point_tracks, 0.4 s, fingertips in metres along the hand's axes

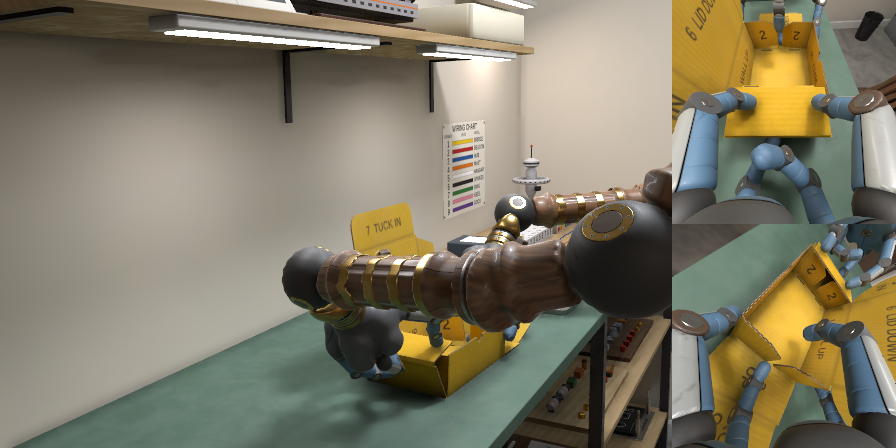R 245 188 1365, -45 75 -49, -81 -10 58, 156, tips 0 -87 179, 50 0 179, 0 88 179, -38 -5 180. L 102 218 1154, 47 52 71, 82 -55 -14, 67, tips 0 65 179, 65 0 179, 0 -22 179, 26 0 114. Base. Camera 472, -3 -99 -17
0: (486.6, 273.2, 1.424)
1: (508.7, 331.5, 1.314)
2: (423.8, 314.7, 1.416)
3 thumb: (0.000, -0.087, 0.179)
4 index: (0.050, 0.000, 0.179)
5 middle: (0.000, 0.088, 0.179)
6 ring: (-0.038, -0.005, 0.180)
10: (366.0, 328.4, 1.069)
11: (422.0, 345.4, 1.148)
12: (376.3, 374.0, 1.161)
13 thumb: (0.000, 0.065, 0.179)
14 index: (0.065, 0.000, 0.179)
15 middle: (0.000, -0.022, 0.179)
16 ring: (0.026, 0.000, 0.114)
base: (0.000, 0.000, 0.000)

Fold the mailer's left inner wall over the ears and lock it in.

0: (486.5, 275.3, 1.425)
1: (505.1, 332.6, 1.318)
2: (427.0, 317.4, 1.412)
3 thumb: (0.000, -0.083, 0.179)
5 middle: (0.000, 0.082, 0.180)
6 ring: (-0.049, -0.005, 0.182)
10: (376.6, 311.8, 1.091)
11: (429.5, 335.5, 1.168)
12: (383.2, 362.5, 1.177)
15 middle: (0.002, -0.022, 0.178)
